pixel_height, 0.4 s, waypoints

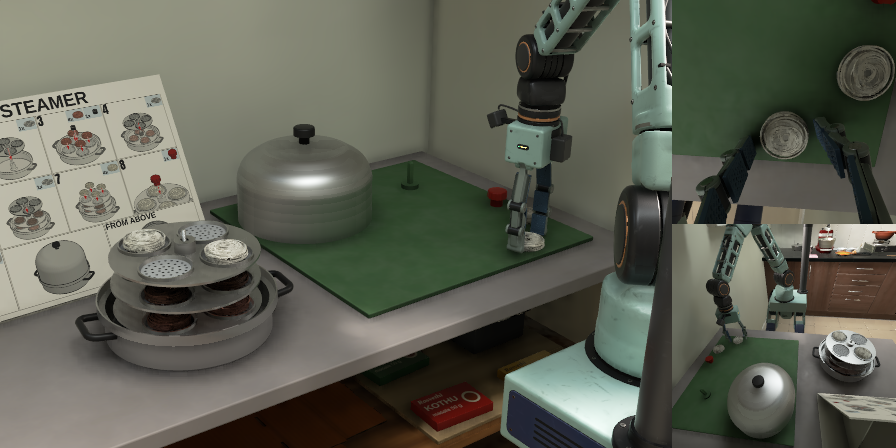R 305 602 1372, 0 100 0, 58 1 81, 72. Base. Camera 636, 0 40 92, 100 0 0

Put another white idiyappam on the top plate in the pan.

R527229034500500500479 B500500500
